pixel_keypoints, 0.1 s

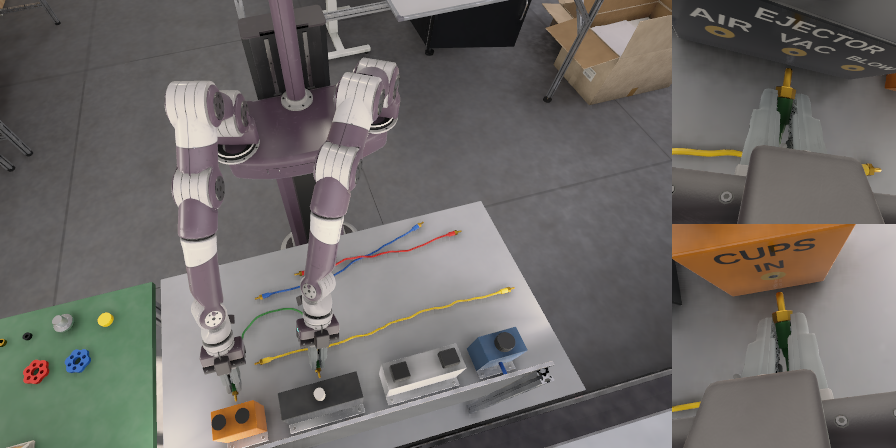R -250 393 946, 13 90 42, -97 21 -13, 12. L -46 344 966, -2 92 38, -95 10 -30, 12. Base. Camera 1073, -5 -52 -85

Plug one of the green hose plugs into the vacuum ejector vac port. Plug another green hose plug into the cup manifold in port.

R388687505404741503396744505 L480650504475710506483708502 B500500500
